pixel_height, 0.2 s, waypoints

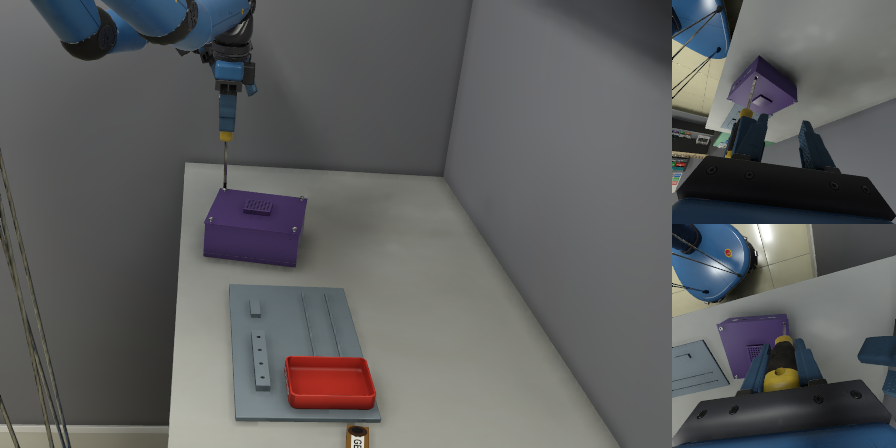R -150 520 1634, 1 100 3, -7 -3 100, 32. L -140 488 1739, 40 80 -44, 82 -9 57, 44. Base. Camera 735, 4 40 92, 99 -11 0

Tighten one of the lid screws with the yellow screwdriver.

R226121213500558501468 L238090247
